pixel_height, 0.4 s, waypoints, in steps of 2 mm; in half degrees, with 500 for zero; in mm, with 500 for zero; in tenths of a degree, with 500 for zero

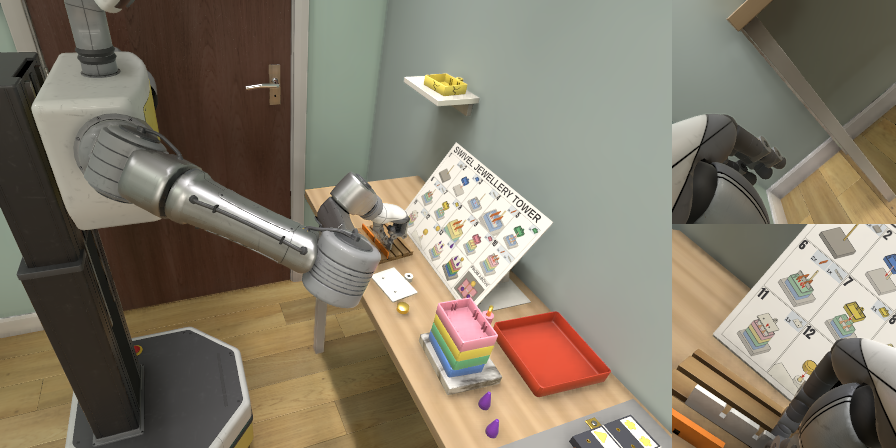R 187 712 933, 12 99 6, 90 -13 42, 0, tips 18 44 133, 18 57 135, 7 47 75, -11 44 67. L -349 882 1205, 11 99 9, -95 13 -28, 104, tips 9 10 133, 25 -112 135, 7 -113 135, -11 -113 131. Base. Camera 1550, 4 58 81, 100 -6 0

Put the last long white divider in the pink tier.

R394227448500502500500t506540476i509462475m500500496r500501496 L215222334 B500500500
